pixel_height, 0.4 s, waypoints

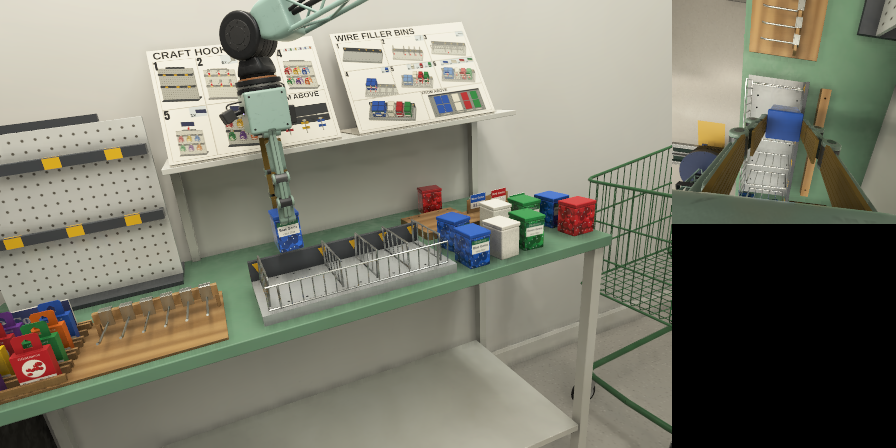R -145 226 842, 2 100 0, -32 1 95, 65. Base. Camera 425, -4 32 95, 99 12 0

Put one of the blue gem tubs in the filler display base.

R274230146500500502487 B500500500
